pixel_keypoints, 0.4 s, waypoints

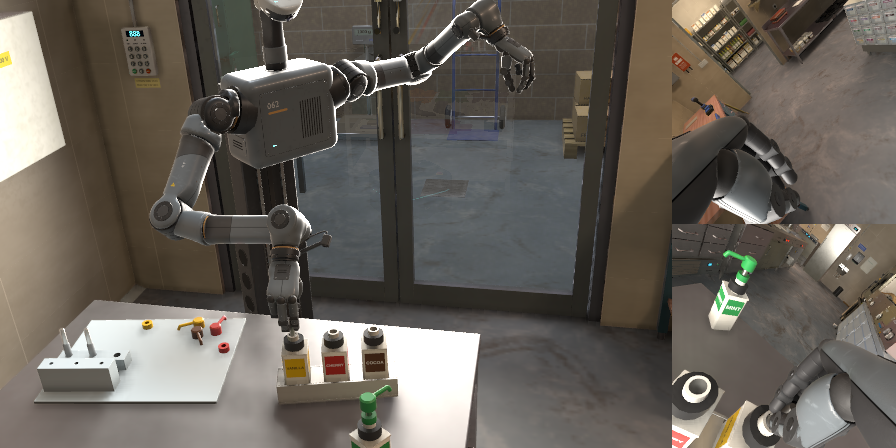R -93 217 1510, 8 92 38, -14 39 -91, 0, tips 17 37 123, 24 51 124, 6 56 124, -14 43 56. L 499 -380 1923, 7 90 43, -87 -16 46, 5, tips 17 -36 124, 24 -57 125, 6 -57 125, -13 -40 67. Base. Camera 1906, -7 -90 -43

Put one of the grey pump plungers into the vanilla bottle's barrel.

R450572498456640501455649497t500499500i500501500m500501500r500500500 L681231497672295499684296497t500500500i500500500m500500500r500500500 B500500500
